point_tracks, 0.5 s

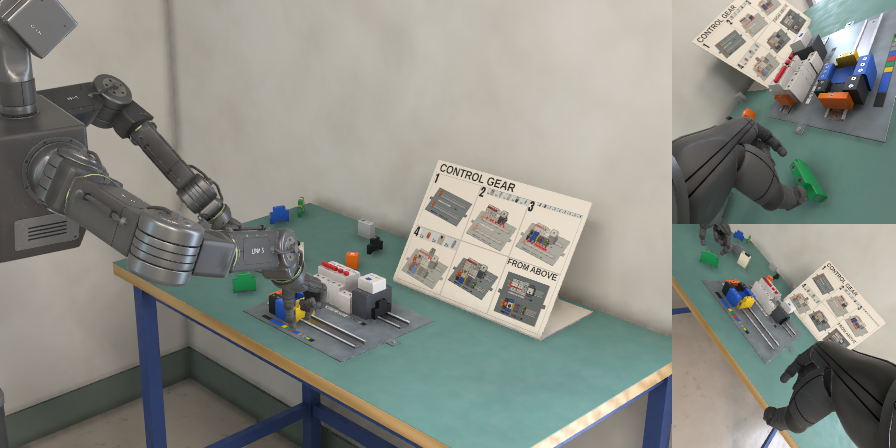R -65 174 1870, 0 93 36, 54 -30 78, 21, tips 12 16 104, 12 62 105, 5 37 62, -9 34 56, -18 33 50. L -209 94 2331, 0 93 36, -98 8 -19, 27, tips 13 -12 104, 12 -66 105, 6 -37 62, -9 -34 55, -18 -33 50. Base. Camera 973, -1 -94 -35
0: (298.6, 257.7, 1.827)
1: (293.0, 322.7, 1.854)
2: (305.8, 314.3, 1.886)
3: (0.012, 0.016, 0.104)
4: (0.012, 0.062, 0.105)
5: (0.005, 0.037, 0.062)
6: (-0.009, 0.034, 0.056)
7: (-0.018, 0.033, 0.050)
10: (241.2, 214.9, 2.288)
11: (232.9, 265.3, 2.326)
12: (253.3, 263.6, 2.335)
13: (0.013, -0.012, 0.104)
14: (0.012, -0.066, 0.105)
15: (0.006, -0.037, 0.062)
16: (-0.009, -0.034, 0.055)
17: (-0.018, -0.033, 0.050)
base: (0.000, 0.000, 0.000)

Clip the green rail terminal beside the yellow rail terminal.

0: (298.4, 257.6, 1.826)
1: (292.8, 322.5, 1.854)
2: (305.7, 314.1, 1.886)
5: (0.005, 0.037, 0.063)
6: (-0.009, 0.033, 0.056)
7: (-0.017, 0.033, 0.050)
10: (240.7, 223.4, 2.294)
11: (232.5, 273.9, 2.331)
12: (252.9, 271.8, 2.342)
14: (0.013, -0.066, 0.105)
17: (-0.017, -0.033, 0.049)
